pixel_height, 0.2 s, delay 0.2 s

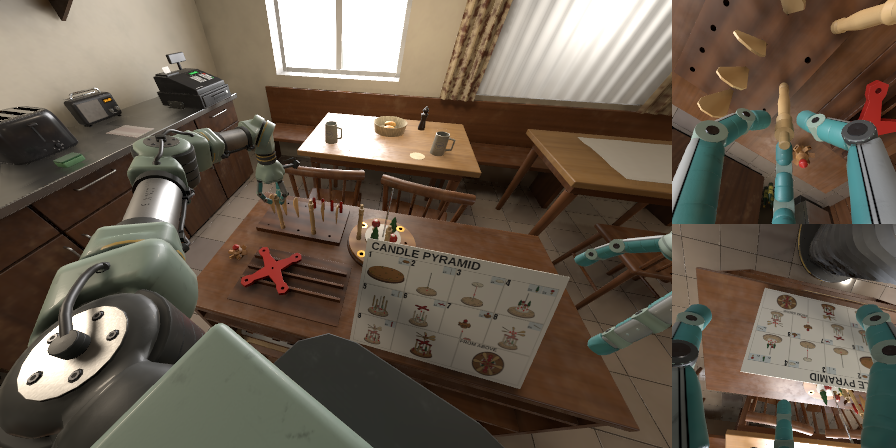R 376 275 124, 0 100 0, -84 0 54, 142, tips 0 -82 147, 71 41 147, -71 41 147. L -215 497 641, 0 100 0, 83 0 -56, 30, tips 0 23 147, 20 -12 146, -20 -11 146. Base. Head 33 44. Camera 667, 0 70 72, 100 0 0

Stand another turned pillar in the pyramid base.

L277205135500500500500t500500500i500500500m500500500 B500500500 E500500
